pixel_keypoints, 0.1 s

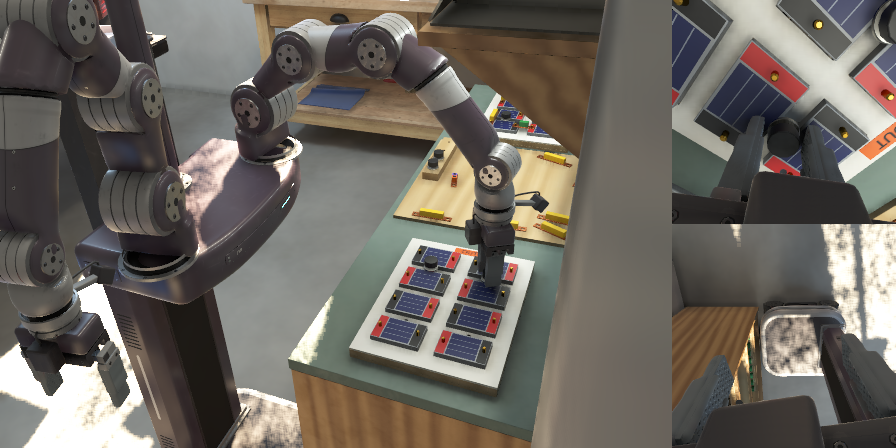R -338 221 835, 7 82 56, -97 -7 24, 94. L 284 90 1147, 8 83 56, -9 -55 83, 34. Base. Camera 782, -7 -83 -56

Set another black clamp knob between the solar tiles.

R222645500 L655487498 B500500500
